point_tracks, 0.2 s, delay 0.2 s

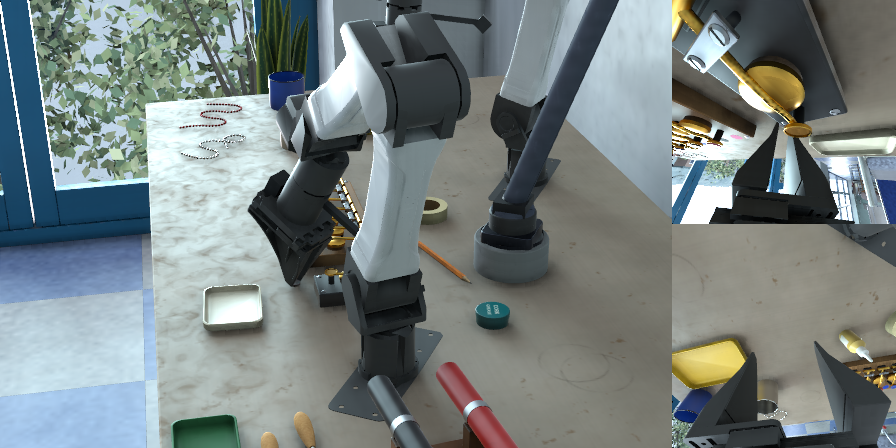R 148 -224 1840, -4 91 41, 17 41 -90, 75. L -54 69 1471, -39 65 65, -59 37 -72, 14. Camera 705, -3 -90 -43
0: (429.0, 17.0, 1.791)
1: (417.1, 80.1, 1.882)
2: (431.0, 96.9, 1.798)
10: (329.7, 215.2, 1.394)
11: (286.8, 279.9, 1.459)
12: (302.5, 269.6, 1.484)

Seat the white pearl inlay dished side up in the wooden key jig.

0: (428.8, 17.0, 1.791)
1: (416.9, 80.1, 1.883)
2: (430.8, 97.0, 1.798)
10: (329.1, 215.0, 1.395)
11: (286.3, 279.2, 1.461)
12: (301.3, 269.5, 1.484)
